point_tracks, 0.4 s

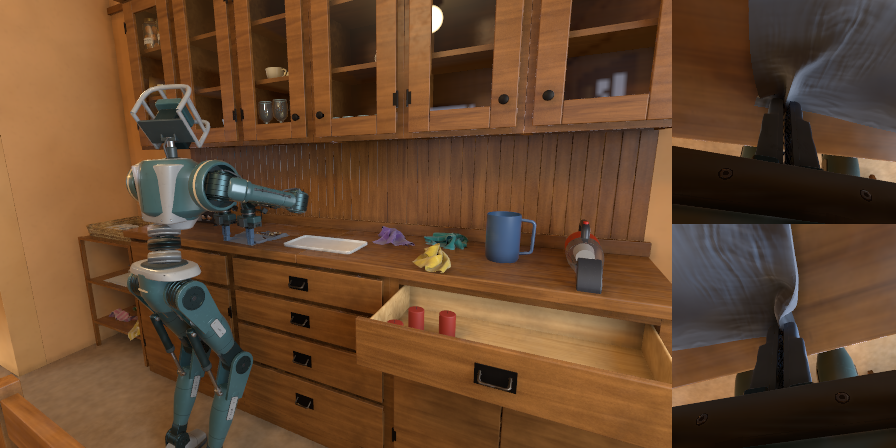R -389 81 1670, 3 98 20, 83 9 -55, 3. L -526 68 1766, 3 98 20, 82 9 -56, 4. Base. Camera 599, -3 -98 -20
0: (247.6, 214.9, 1.646)
1: (247.9, 240.5, 1.677)
2: (251.4, 241.0, 1.664)
10: (223.5, 212.6, 1.742)
11: (227.5, 237.4, 1.759)
12: (224.2, 236.9, 1.772)
base: (0.000, 0.000, 0.000)

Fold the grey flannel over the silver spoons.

0: (248.6, 215.5, 1.643)
1: (247.1, 240.8, 1.680)
2: (254.3, 242.0, 1.654)
10: (222.5, 212.7, 1.745)
11: (228.1, 237.7, 1.756)
12: (221.8, 236.7, 1.782)
